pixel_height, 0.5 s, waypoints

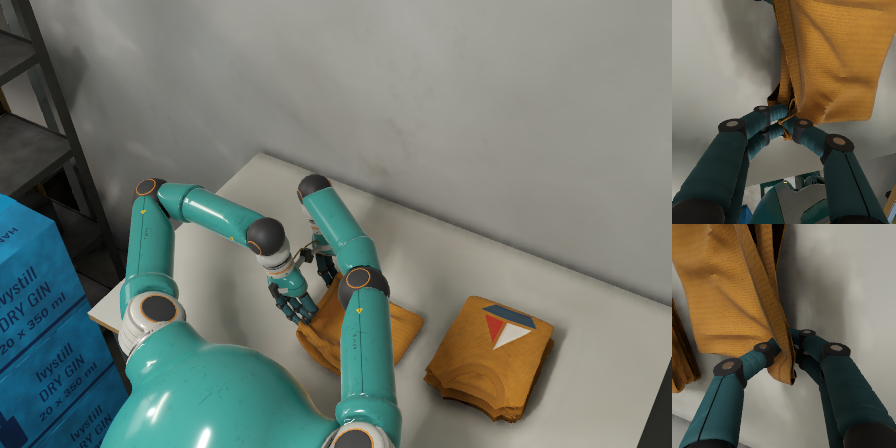R -47 1274 1116, 20 93 -29, -76 34 56, 0, tips 0 -9 146, 12 6 147, -12 6 147. L -127 1244 1007, 23 97 -5, 78 -22 -59, 0, tips 0 7 145, 12 -4 146, -12 -5 146. Camera 1327, -3 70 72, 100 5 0

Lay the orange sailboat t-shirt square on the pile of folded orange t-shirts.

R343276079501502506500t500532480i500475486m500477486 L303316086497500494500t500472482i500522487m500523487
